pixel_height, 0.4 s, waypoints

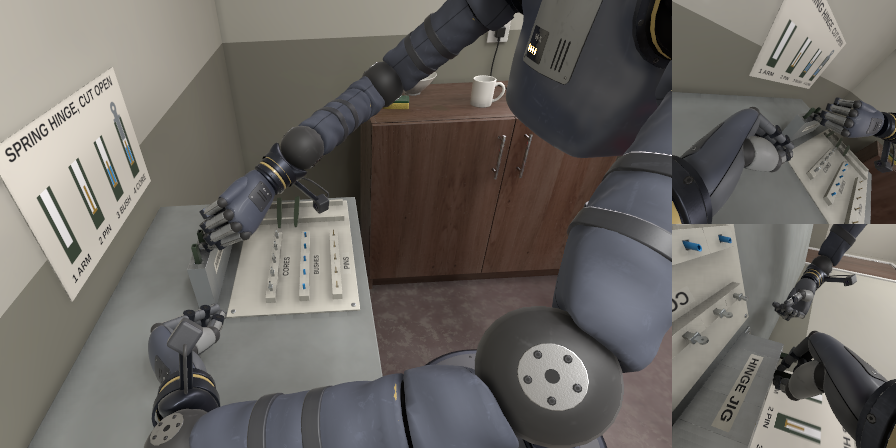R -224 405 530, -87 49 -6, 4 -3 -100, 0, tips 16 35 124, 17 56 126, 7 44 69, -10 42 61, -21 40 55. L -184 433 396, 31 34 89, 94 0 -33, 0, tips 15 -41 124, 21 -51 126, 4 -49 125, -12 -51 122, -28 -53 110. Base. Camera 499, -2 58 81, 100 3 0

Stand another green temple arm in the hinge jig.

R208238098500500500505t500496500i500504500m500500500r500500500l500500500 L213314066t501498499i500503498m500500499r500500500l500500500 B500500500
